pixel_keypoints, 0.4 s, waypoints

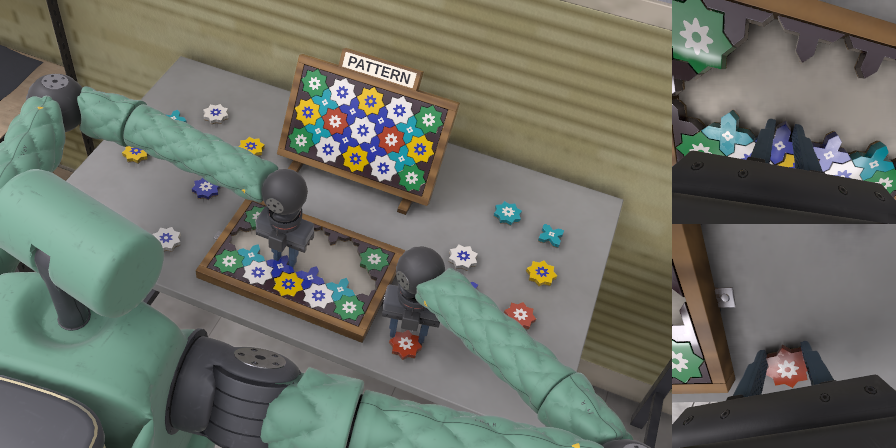R 143 218 1619, -4 65 76, 98 19 -10, 46. L -108 72 1715, -5 65 76, 92 33 -23, 25. Base. Camera 1384, 4 -65 -76

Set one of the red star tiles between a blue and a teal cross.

R577607496557654496584662497 L448493497 B500500500
